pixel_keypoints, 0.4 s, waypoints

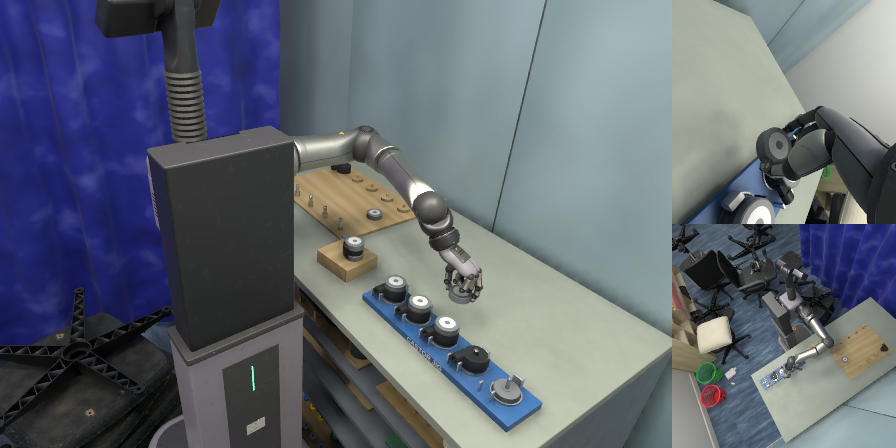R 271 147 1071, -4 86 51, 76 36 -55, 28, tips 13 11 104, 12 67 105, 5 38 53, -8 36 47. Base. Camera 763, 4 -86 -51

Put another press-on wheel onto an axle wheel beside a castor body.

R651582403633647407647662409t501518497i502482497m500500500r500500500 B500500500
